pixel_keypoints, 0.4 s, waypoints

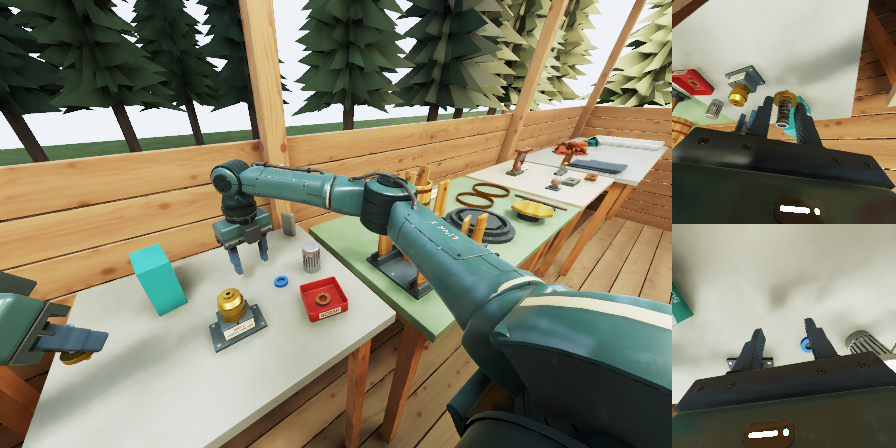R -202 91 554, 0 87 49, 68 -36 64, 56. L -297 133 262, 0 52 85, -100 0 0, 30. Base. Camera 1202, 0 -87 -50

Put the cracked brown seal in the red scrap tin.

R410490497403566501433546494 L107651500220673500260673500 B500500500
